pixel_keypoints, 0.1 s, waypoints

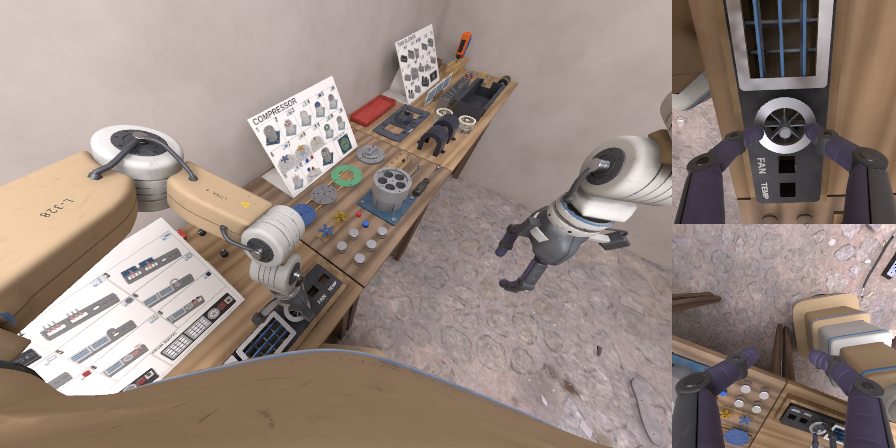R 323 81 430, 0 58 81, -28 78 -56, 50, tips 0 -34 146, 0 33 146. L -100 210 571, 0 58 81, -78 -51 37, 41, tips 0 29 145, 0 -28 145. Base. Camera 647, 0 -58 -81

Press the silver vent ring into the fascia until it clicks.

R714509503663540498668584504t500500500i500500500 L451595493453611490466629498t500493499i500510499 B500500500
